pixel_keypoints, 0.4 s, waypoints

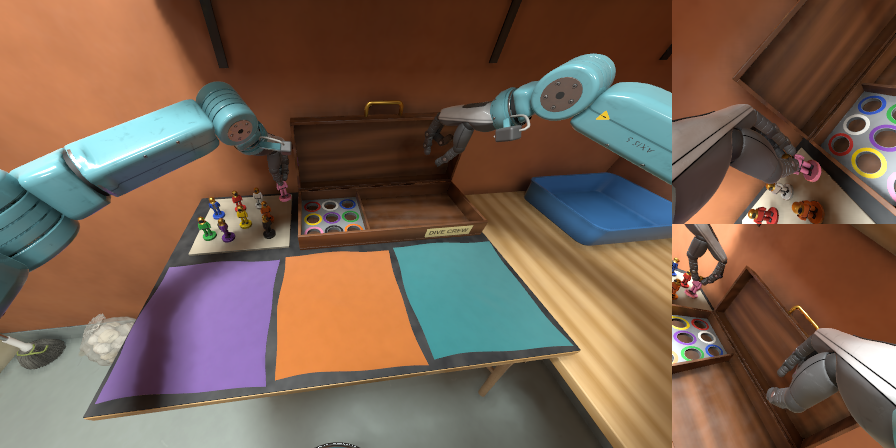R 218 -154 499, -16 53 83, -52 -76 38, 11, tips 15 28 124, 16 65 125, 7 44 74. L -137 -115 559, 1 66 75, -12 74 -66, 6, tips 16 -36 124, 21 -55 125, 4 -59 125. Base. Head -3 43. Camera 426, 0 -73 -68

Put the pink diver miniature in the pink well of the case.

R632316500602403497591388502t500500500i500500500m500500499 L465387389470464411472455404t500494498i499504499m500504499 B500500500 E500499
